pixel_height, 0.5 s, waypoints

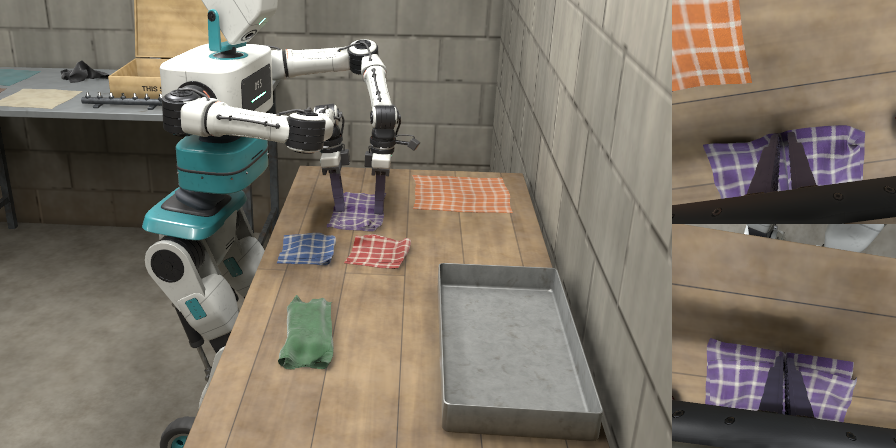R 11 861 2038, 14 99 -1, 10 0 99, 4. L 118 861 2027, -3 100 0, -10 0 -100, 13. Base. Camera 876, 0 41 91, 100 0 0

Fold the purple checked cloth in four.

R339206013500500500501 L378208012500500500495 B500500500
